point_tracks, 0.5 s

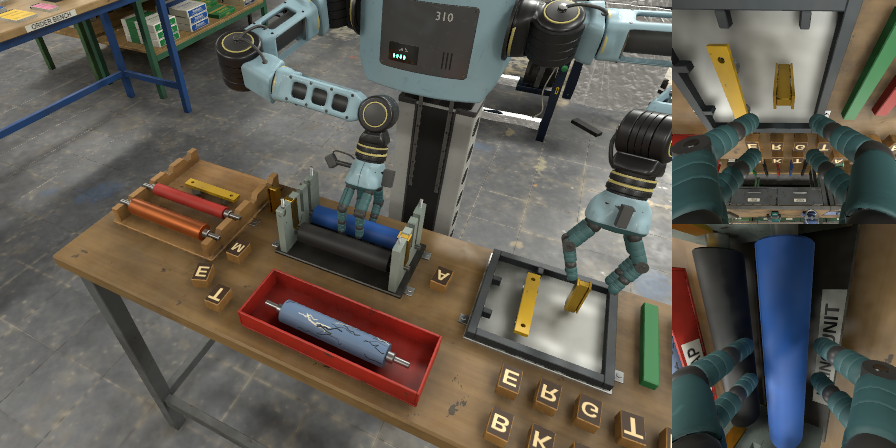R 43 1 895, -16 92 34, 41 -25 87, 51, tips 19 -34 131, 19 34 131, -19 34 131, -19 -33 131. L 403 80 700, -19 93 32, 89 30 -33, 43, tips 18 30 131, 19 -30 132, -19 -30 131, -19 29 131. Base. Camera 1469, -1 -74 -67
0: (367.7, 165.4, 0.854)
1: (349.7, 227.9, 0.864)
2: (362.9, 218.9, 0.927)
3: (0.019, -0.034, 0.131)
4: (0.019, 0.034, 0.131)
5: (-0.019, 0.034, 0.131)
6: (-0.019, -0.033, 0.131)
10: (621.8, 201.9, 0.661)
11: (614.1, 280.8, 0.689)
12: (570.2, 267.3, 0.710)
13: (0.018, 0.030, 0.131)
14: (0.019, -0.030, 0.132)
15: (-0.019, -0.030, 0.131)
16: (-0.019, 0.029, 0.131)
base: (0.000, 0.000, 0.000)

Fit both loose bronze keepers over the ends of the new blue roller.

0: (362.0, 136.7, 0.817)
1: (341.0, 201.7, 0.828)
2: (359.2, 195.4, 0.887)
10: (621.9, 201.8, 0.661)
11: (614.1, 280.7, 0.689)
12: (570.3, 267.3, 0.710)
16: (-0.019, 0.030, 0.131)
